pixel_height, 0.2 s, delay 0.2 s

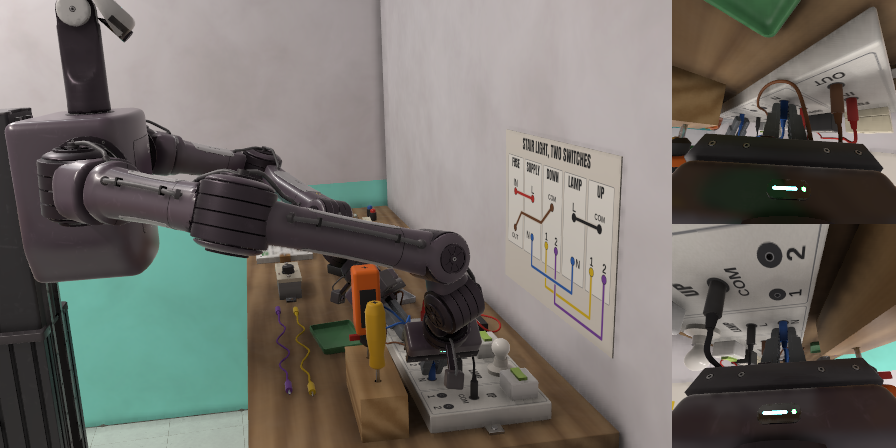R 132 494 1021, -8 76 64, -99 0 -11, 11. L 105 495 1177, 54 69 -49, 68 0 73, 10. Base. Camera 546, -1 23 97, 100 5 0

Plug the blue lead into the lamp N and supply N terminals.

R432366052500500499515 L406329053500500500515 B500500500
